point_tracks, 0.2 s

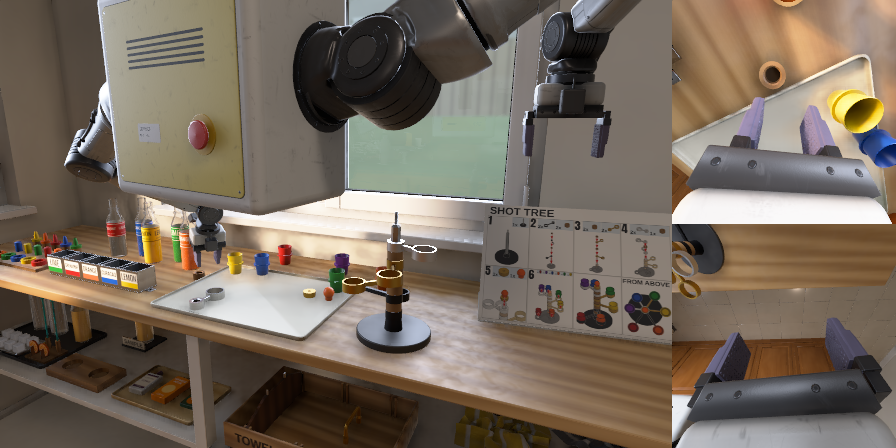R 374 -124 746, 1 97 23, 96 6 -27, 94. L -391 107 1370, -15 87 47, 87 -12 49, 46. Base. Camera 1294, 0 -97 -23
0: (569.5, 71.9, 0.718)
1: (524.0, 147.5, 0.762)
2: (599.7, 148.6, 0.730)
10: (206.9, 223.8, 1.313)
11: (217.3, 256.4, 1.386)
12: (195.4, 259.8, 1.354)
base: (0.000, 0.000, 0.000)

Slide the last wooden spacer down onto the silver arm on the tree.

0: (569.6, 71.8, 0.718)
1: (524.1, 147.5, 0.762)
2: (599.8, 148.6, 0.730)
10: (200.2, 226.4, 1.343)
11: (208.2, 258.6, 1.415)
12: (187.9, 263.0, 1.372)
